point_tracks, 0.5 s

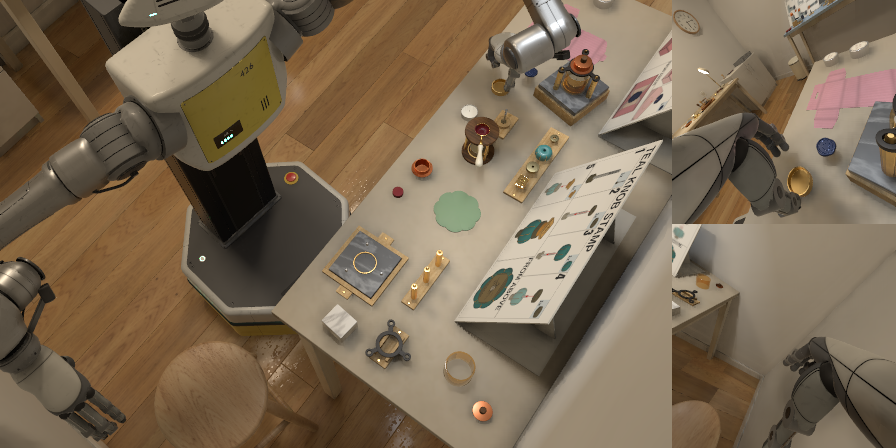R -401 283 1079, 8 44 90, 71 60 -36, 104, tips 9 -10 133, 25 112 135, 7 113 135, -11 113 131. L 395 -354 1528, 8 44 89, 15 88 -45, 62, tips 12 -12 134, 26 -90 135, 6 -90 135, -11 -44 71. Base. Camera 1301, -8 -44 -89
0: (59.1, 377.7, 0.972)
1: (71.2, 368.5, 1.102)
2: (114.5, 420.7, 1.057)
3: (0.009, -0.010, 0.133)
4: (0.025, 0.112, 0.135)
5: (0.007, 0.113, 0.135)
6: (-0.011, 0.113, 0.131)
10: (512.2, 35.9, 1.421)
11: (508.7, 85.3, 1.510)
12: (499.2, 58.1, 1.546)
13: (0.012, -0.012, 0.134)
14: (0.026, -0.090, 0.135)
15: (0.006, -0.090, 0.135)
16: (-0.011, -0.044, 0.071)
base: (0.000, 0.000, 0.000)

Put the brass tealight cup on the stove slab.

10: (510.4, 39.1, 1.426)
11: (506.9, 88.2, 1.515)
12: (497.7, 61.0, 1.552)
13: (0.012, -0.011, 0.134)
16: (-0.011, -0.043, 0.071)
